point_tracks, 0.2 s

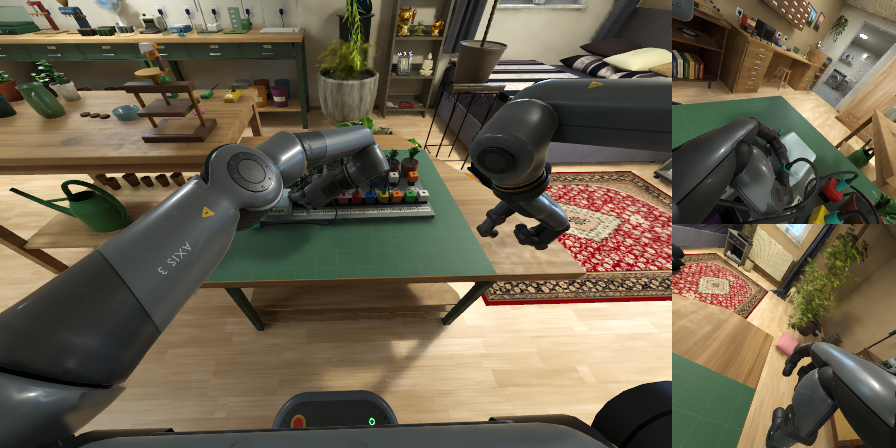R 329 28 430, 0 68 73, 98 13 -12, 28, tips 17 16 108, 27 77 109, 6 44 75, -13 40 67. L -111 -94 630, -69 -8 72, 52 -75 41, 0, tips 16 -34 107, 25 -55 109, 6 -45 63, -14 -43 56. Base. Head -1 47. Camera 472, 0 -68 -74
0: (550.8, 187.6, 0.342)
1: (493.5, 235.9, 0.432)
2: (520.2, 239.3, 0.427)
3: (0.017, 0.016, 0.108)
4: (0.027, 0.077, 0.109)
5: (0.006, 0.044, 0.075)
6: (-0.013, 0.040, 0.067)
10: (323.4, 188.5, 0.544)
11: (297.8, 187.2, 0.635)
12: (293.6, 192.1, 0.626)
13: (0.016, -0.034, 0.107)
14: (0.025, -0.055, 0.109)
15: (0.006, -0.045, 0.063)
16: (-0.014, -0.043, 0.056)
base: (0.000, 0.000, 0.000)
head: (-0.026, 0.828)

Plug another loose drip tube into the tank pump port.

0: (550.6, 187.6, 0.342)
1: (493.3, 235.9, 0.432)
2: (520.2, 239.3, 0.427)
4: (0.026, 0.077, 0.108)
10: (323.6, 190.8, 0.549)
11: (298.2, 189.1, 0.640)
12: (293.9, 194.1, 0.632)
13: (0.018, -0.041, 0.105)
14: (0.024, -0.047, 0.105)
16: (-0.013, -0.043, 0.056)
